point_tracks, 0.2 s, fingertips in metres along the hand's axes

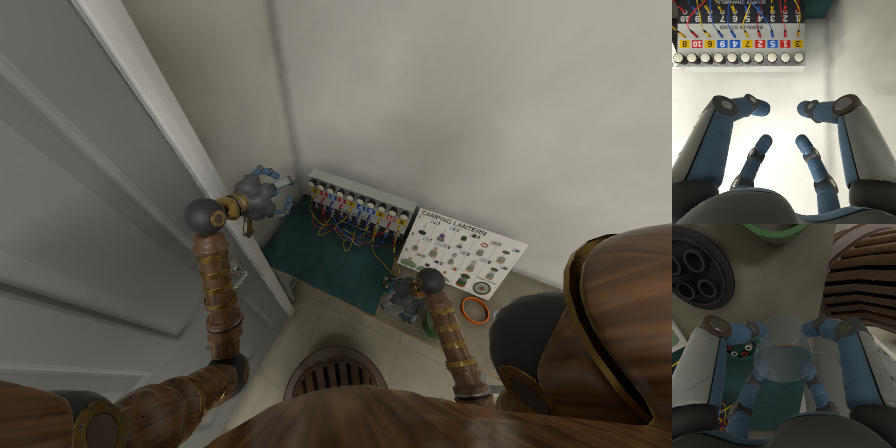R 249 322 915, -13 53 84, -94 21 -27, 74, tips 0 -46 179, 46 1 179, 0 47 179, -47 0 178. L -177 -117 730, 38 -36 85, -79 36 50, 60, tips 0 40 179, 40 0 178, 0 -40 178, -40 0 179. Base. Head -10 54. Camera 1014, 0 -58 -81
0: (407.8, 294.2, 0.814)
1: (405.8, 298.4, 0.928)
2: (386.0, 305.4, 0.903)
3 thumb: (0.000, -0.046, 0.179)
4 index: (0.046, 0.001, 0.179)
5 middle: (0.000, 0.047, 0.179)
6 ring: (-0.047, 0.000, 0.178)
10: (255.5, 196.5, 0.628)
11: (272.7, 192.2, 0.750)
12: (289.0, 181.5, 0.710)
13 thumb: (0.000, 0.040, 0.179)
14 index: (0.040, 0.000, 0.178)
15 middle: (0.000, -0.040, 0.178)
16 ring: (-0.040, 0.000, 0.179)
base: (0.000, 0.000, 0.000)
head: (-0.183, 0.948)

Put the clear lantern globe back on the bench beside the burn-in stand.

0: (396.1, 288.0, 0.826)
1: (394.0, 293.4, 0.937)
2: (377.3, 299.1, 0.916)
3 thumb: (0.000, -0.035, 0.175)
4 index: (0.030, 0.000, 0.174)
5 middle: (0.000, 0.032, 0.174)
6 ring: (-0.033, 0.000, 0.174)
10: (255.4, 196.5, 0.628)
11: (272.7, 192.2, 0.751)
12: (289.0, 181.4, 0.710)
16 ring: (-0.040, 0.000, 0.178)
head: (-0.182, 0.947)
